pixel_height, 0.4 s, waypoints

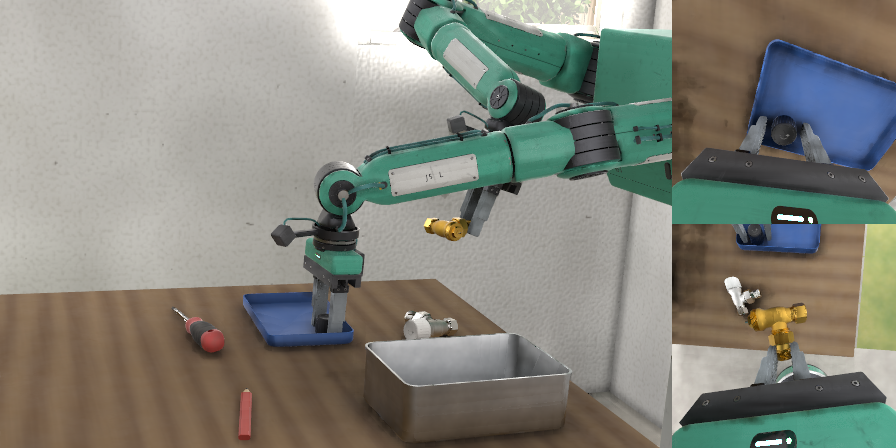R 239 417 1759, -31 93 -18, -51 -1 86, 20. L 16 541 1592, -4 100 -1, -39 0 92, 50. Camera 558, 1 24 97, 100 -6 0

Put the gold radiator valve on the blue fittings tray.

R468225141500500500480 L337292070500500500500
